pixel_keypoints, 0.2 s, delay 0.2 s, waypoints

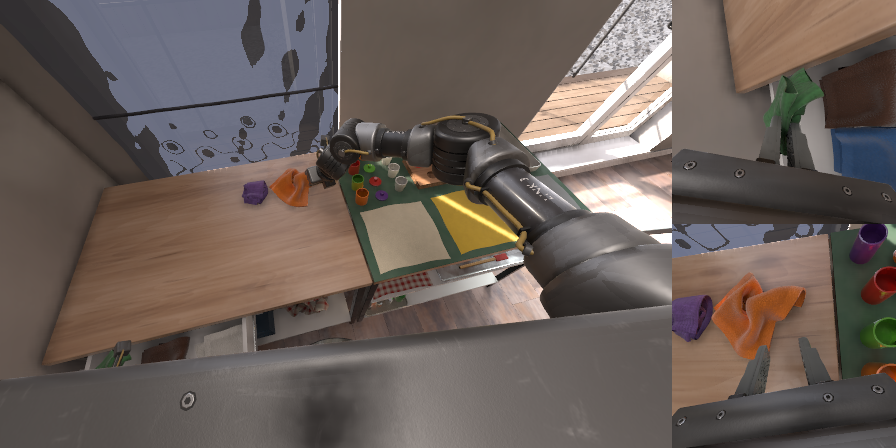R -56 -150 811, -25 4 97, 91 -33 25, 37. L -549 364 566, -69 19 70, 67 54 51, 9. Base. Head -6 57. Camera 1436, 0 -54 -84

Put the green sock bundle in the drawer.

R490419499475436499490429499 L270741540271734518260734522 B500500500 E502500
